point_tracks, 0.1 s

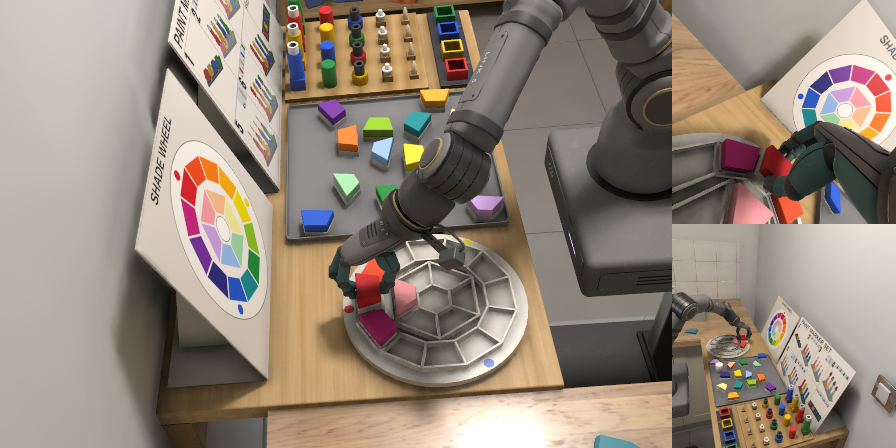R 40 81 1017, 8 67 74, -100 7 5, 26, tips 13 20 104, 18 58 106, 4 59 105. Base. Camera 865, -8 -67 -74
0: (361.5, 223.6, 0.929)
1: (384.9, 285.7, 1.016)
2: (348.8, 288.1, 1.018)
3: (0.013, 0.020, 0.104)
4: (0.018, 0.058, 0.106)
5: (0.004, 0.059, 0.105)
base: (0.000, 0.000, 0.000)

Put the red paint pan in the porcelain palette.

0: (362.0, 230.2, 0.937)
1: (379.3, 291.6, 1.025)
2: (355.0, 293.1, 1.027)
3: (0.015, 0.036, 0.100)
4: (0.017, 0.047, 0.103)
5: (0.004, 0.054, 0.103)
